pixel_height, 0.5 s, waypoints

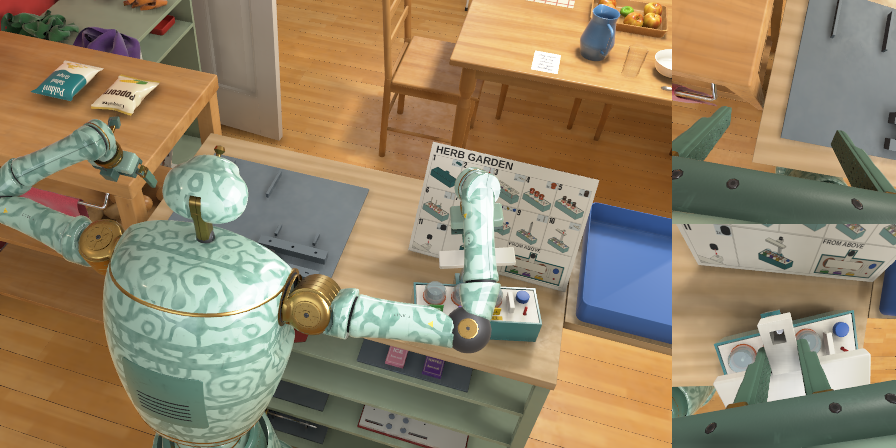R 341 1160 1080, 16 97 17, 99 -16 -5, 29. L -492 1163 1292, 14 90 41, 95 -1 -31, 110. Base. Camera 1391, 1 72 70, 100 -2 0

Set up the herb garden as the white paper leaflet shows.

R474241229484500518471 L130176227 B500500500
